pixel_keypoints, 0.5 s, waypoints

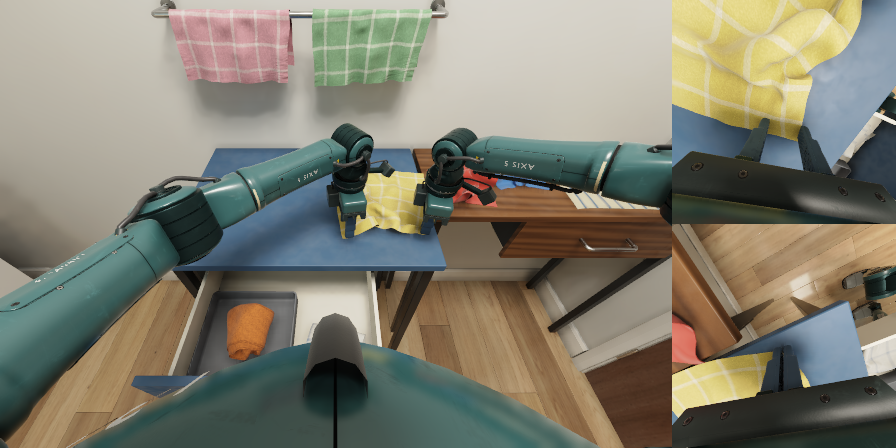R 208 8 643, 0 66 75, -22 73 -65, 2. L 26 1 645, -1 67 74, 18 73 -66, 41. Base. Head 0 48. Camera 672, 0 -67 -74

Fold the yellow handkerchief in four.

R603447506588499508588512501 L511444511513517509508489509 B500500500 E500500
